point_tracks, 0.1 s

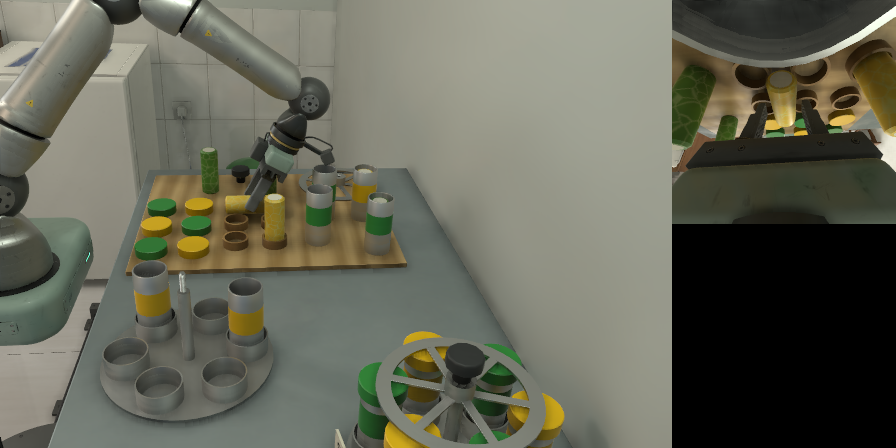R -163 -51 1173, -51 79 34, 14 47 -87, 50. Base. Camera 1414, 5 -88 -47
0: (280.7, 145.1, 1.132)
1: (250.3, 189.0, 1.203)
2: (251.2, 204.6, 1.142)
base: (0.000, 0.000, 0.000)

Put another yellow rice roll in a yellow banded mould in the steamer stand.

0: (280.9, 152.0, 1.139)
1: (251.0, 195.4, 1.210)
2: (252.0, 211.3, 1.149)
